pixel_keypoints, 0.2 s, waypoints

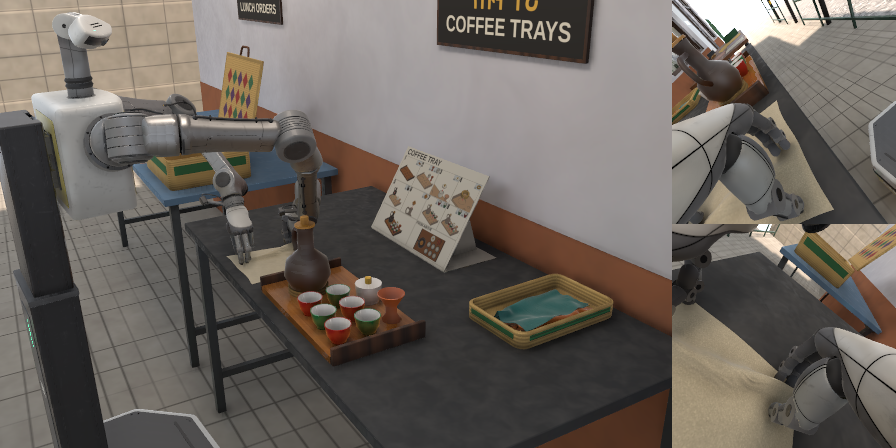R -137 66 2114, 4 93 37, -44 -32 84, 26, tips 15 30 134, 25 72 135, 7 73 135, -11 43 71. L -296 95 2044, 5 94 34, -43 -29 86, 61, tips 12 -12 134, 25 -89 136, 6 -89 136, -11 -44 71. Base. Camera 828, -4 -93 -36

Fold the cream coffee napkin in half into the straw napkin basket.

R454478500460535498454526502t499499500i500500500m500500500r500500500 L400490500400537502409552498t500500500i500500500m500500500r499500500 B500500500
